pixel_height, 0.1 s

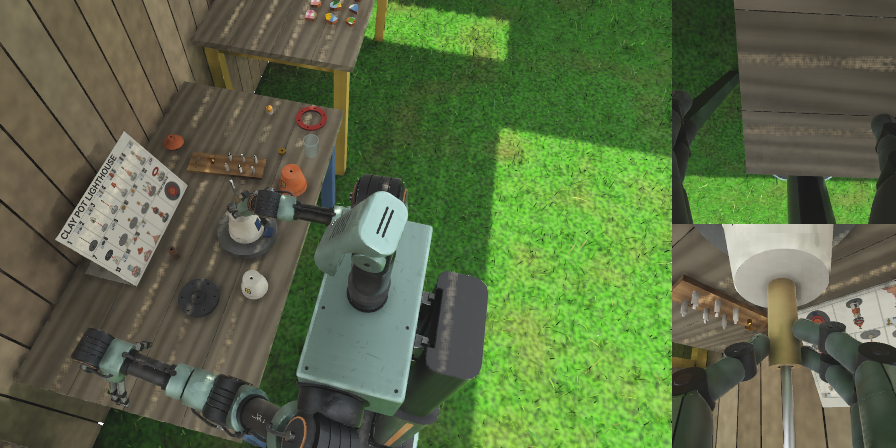R -302 1247 792, -51 72 47, -69 -2 -72, 16, tips 0 -18 145, 12 14 147, -12 16 147. L -514 1232 264, 0 100 0, 24 0 97, 126, tips 0 75 145, 12 -74 147, -12 -74 147. Base. Camera 1444, 0 87 50, 100 0 0

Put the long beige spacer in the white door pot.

R239203196500500500504t500497500i500503500m500503500 L134372212 B500500500
